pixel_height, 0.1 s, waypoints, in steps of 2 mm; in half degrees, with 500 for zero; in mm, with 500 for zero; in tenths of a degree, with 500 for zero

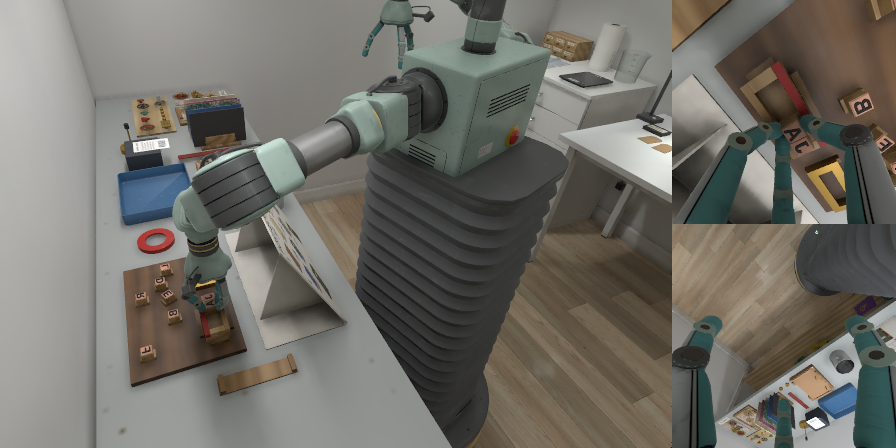R 180 377 1317, 0 100 0, -74 0 -67, 142, tips 0 -82 147, 71 41 147, -71 41 147. L -239 736 663, 4 100 -7, -93 1 -36, 14, tips 0 29 147, 7 -5 148, -5 -5 147. Base. Camera 1591, 2 61 79, 100 -4 0

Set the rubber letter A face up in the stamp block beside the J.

R391055607 L214302427501500500486t500493498i495506497m504505497 B500500500
